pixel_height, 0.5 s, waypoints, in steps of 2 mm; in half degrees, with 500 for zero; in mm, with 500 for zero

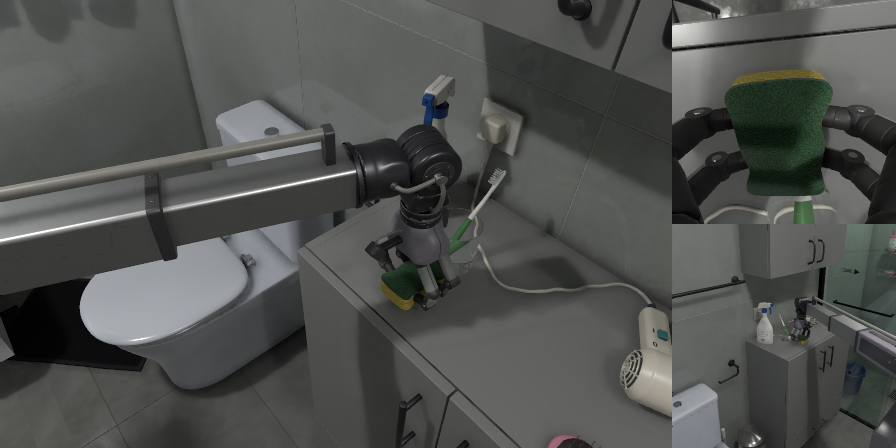R 108 645 537, 0 100 0, -57 0 82, 46, tips 18 -34 131, 18 28 131, -18 30 131, -18 -30 131. Camera 1594, -2 69 73, 100 2 0

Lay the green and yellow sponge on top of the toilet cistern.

R358215475499447500485t500502499i500496499m500495499r500505499
